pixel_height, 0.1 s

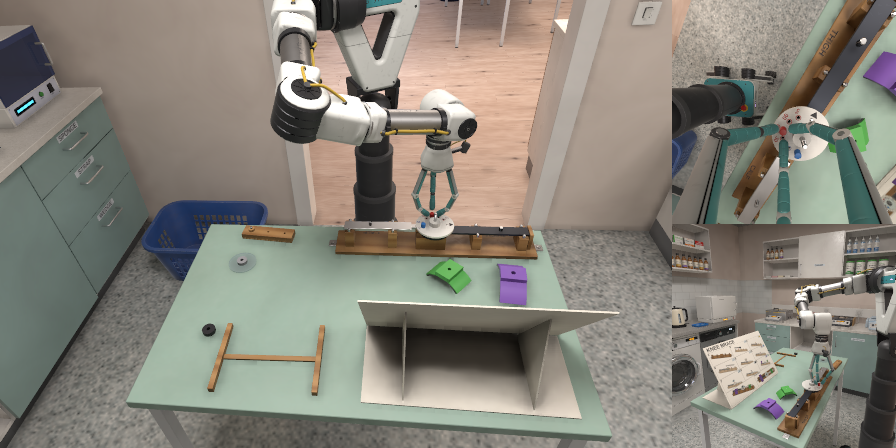R 207 779 967, 0 100 0, -10 0 -99, 18, tips 0 -16 199, 13 7 199, -14 7 199. Base. Camera 877, -4 64 77, 100 7 0

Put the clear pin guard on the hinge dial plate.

R429203131500505501518t500490500i510506500m491506500
